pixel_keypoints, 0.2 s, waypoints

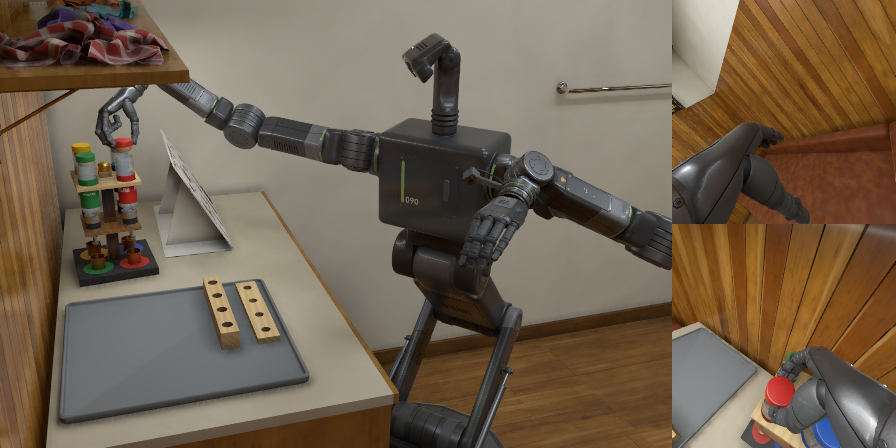R -535 -208 1776, 20 98 3, -84 19 -51, 38, tips 15 19 124, 24 72 125, 6 73 125, -10 42 56, -22 42 51. L 244 73 1227, -28 96 -6, 46 19 87, 96, tips 15 12 123, 21 -106 124, 4 -106 125, -13 -107 122, -28 -104 102. Base. Camera 1665, 1 -93 -38

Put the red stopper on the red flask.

R277305499295374497278377501t502521495i498489498m501489496r500499501l500500500 L657462500648568500629554500 B500500500
